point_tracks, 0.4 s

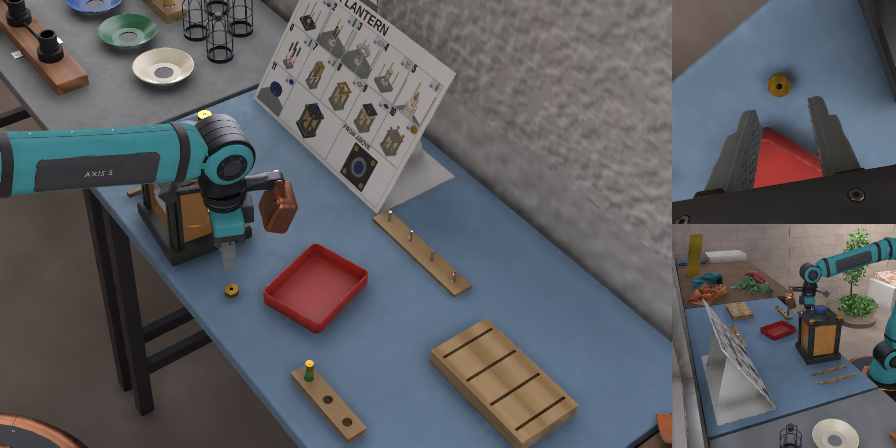R -180 48 1633, -4 71 71, -23 -70 68, 36. Base. Camera 2105, 4 -71 -70
0: (222.8, 199.2, 1.548)
1: (228.2, 264.5, 1.614)
2: (222.9, 240.0, 1.652)
base: (0.000, 0.000, 0.000)

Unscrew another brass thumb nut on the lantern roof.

0: (200.3, 143.1, 1.502)
1: (192.9, 210.5, 1.570)
2: (215.7, 191.0, 1.604)
